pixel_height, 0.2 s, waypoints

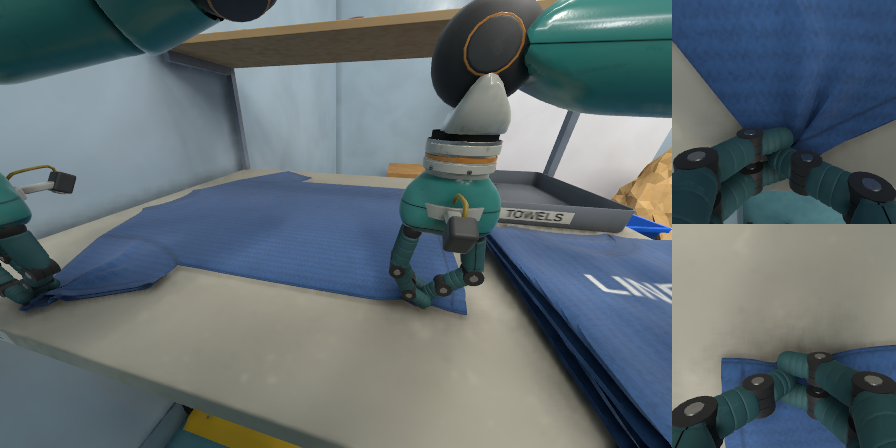R 110 194 209, -1 100 0, -97 0 26, 0, tips 0 0 139, 12 4 142, -12 3 142. L -367 193 214, 0 100 0, 97 0 -26, 0, tips 0 -2 137, 12 -2 141, -12 -2 141. Base. Head 14 26. Camera 207, 0 43 90, 100 0 0

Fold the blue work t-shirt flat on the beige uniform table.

R424292012t500515492i500488495m500488495 L038290012t500489494i500511495m500511495 B500500500 E499500
